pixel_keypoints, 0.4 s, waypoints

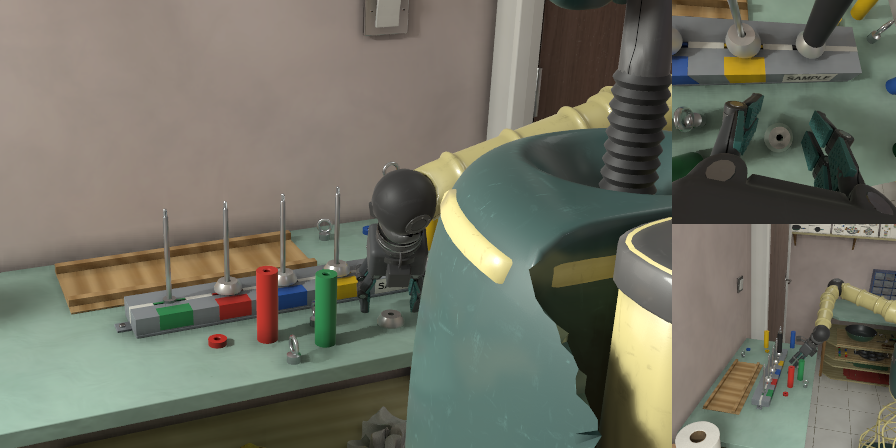R 81 105 1502, -4 58 81, 100 0 5, 62. Base. Camera 709, 2 -92 -38

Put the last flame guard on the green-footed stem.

R559550504525616504579615504 B500500500
